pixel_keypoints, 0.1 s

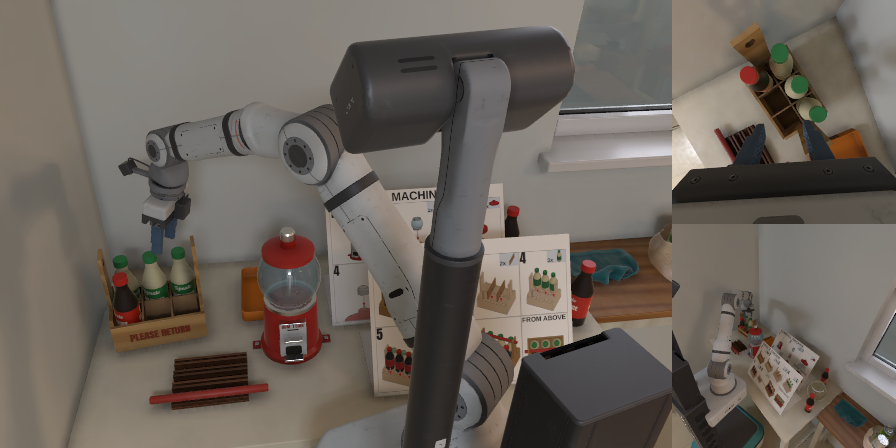R -354 34 1229, -22 79 57, 21 -53 82, 48. Base. Camera 943, 1 -84 -54

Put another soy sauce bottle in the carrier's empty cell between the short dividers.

R361438506349523507363497506 B500500500
